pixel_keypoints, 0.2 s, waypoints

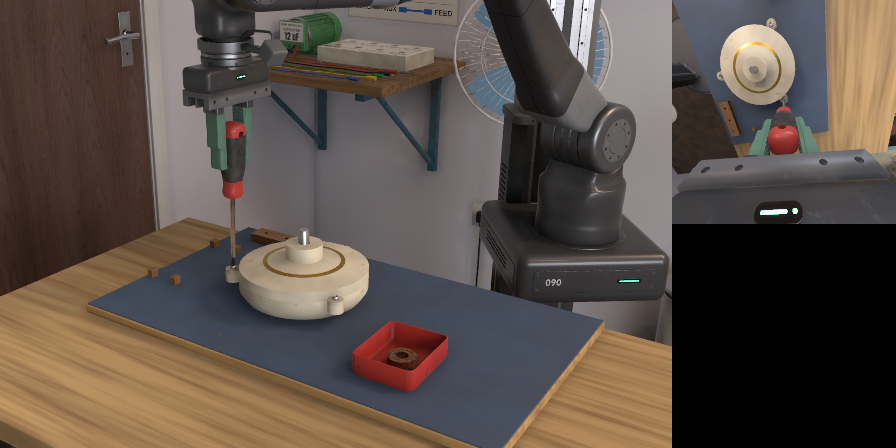R -137 -88 1104, 0 93 36, -62 28 -74, 31. Camera 529, 1 -93 -36

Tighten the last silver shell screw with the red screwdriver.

R390263499408398490378403510
